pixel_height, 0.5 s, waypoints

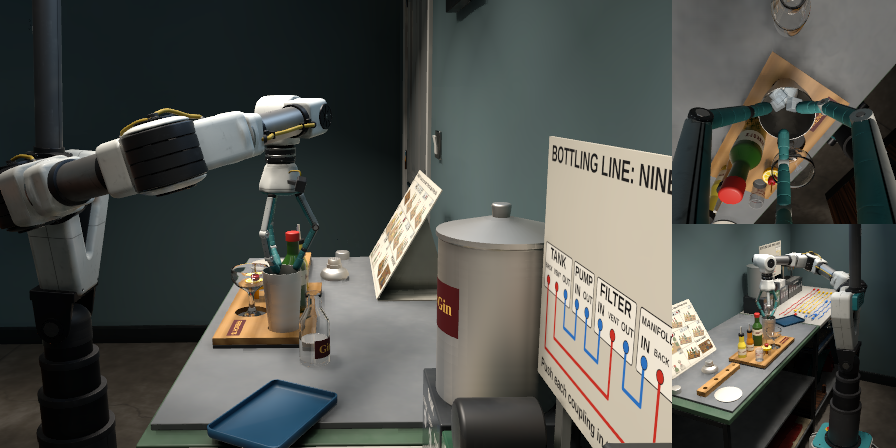R -109 317 1196, 0 100 0, -100 0 -3, 35, tips 0 -24 199, 21 12 199, -21 12 199. Base. Camera 481, 0 19 98, 100 2 0

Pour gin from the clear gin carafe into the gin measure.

R291247206485521496525t500485500i513507500m487507500 B500500500
